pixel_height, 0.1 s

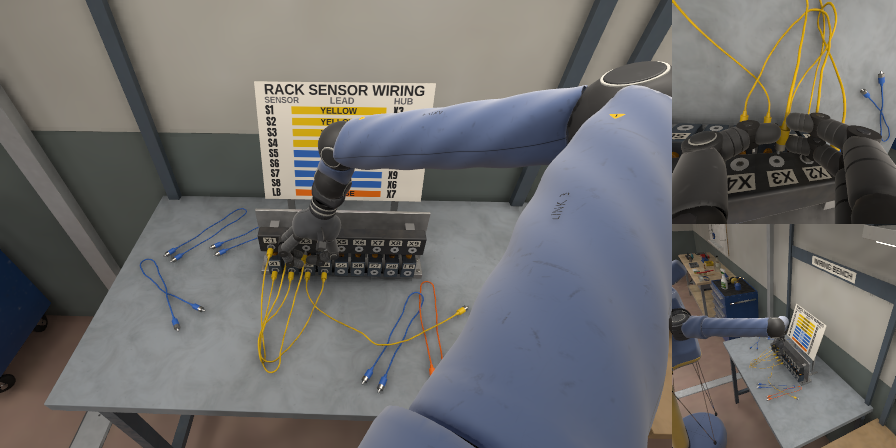R -85 720 600, -29 96 -4, -95 -29 -7, 5, tips 0 -15 157, 15 12 160, -15 13 160. Base. Camera 853, 0 70 72, 100 0 0

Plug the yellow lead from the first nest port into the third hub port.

R303260131505496499495t500513493i500488494m500488494
